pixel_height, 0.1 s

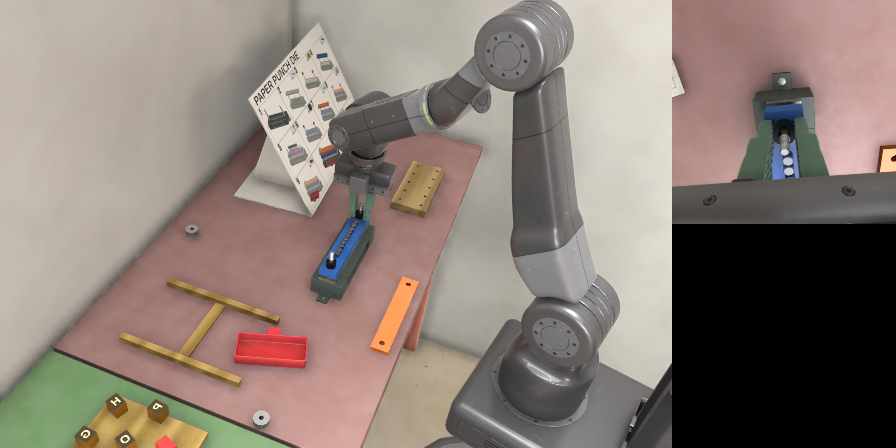R 109 832 1018, 0 100 0, 93 0 -37, 18. Base. Camera 908, 5 65 76, 100 -7 0

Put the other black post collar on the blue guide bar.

R359211076500500500517 B500500500
